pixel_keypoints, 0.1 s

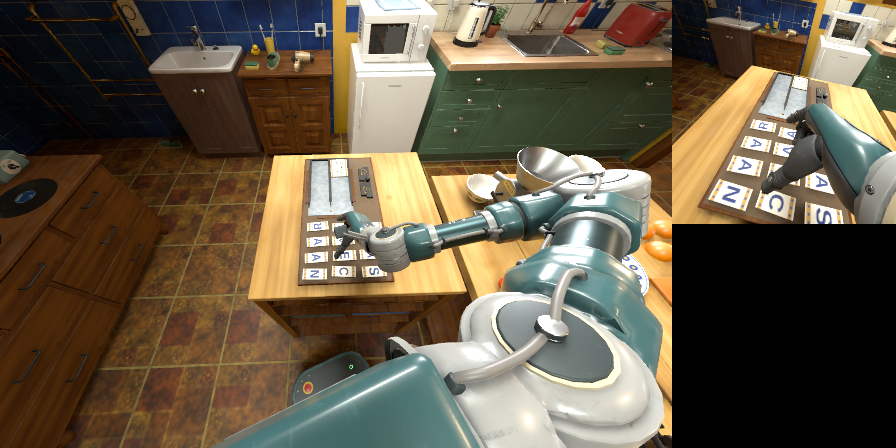R 8 34 642, -48 41 77, 6 -87 50, 72, tips 15 -12 123, 16 106 124, 6 44 74, -10 40 66, -22 39 60. Base. Head -22 56. Camera 684, 0 -56 -83

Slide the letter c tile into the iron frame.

R530500513506548509507511507t500500500i500500500m500500500r500500500l500500500 B500500500
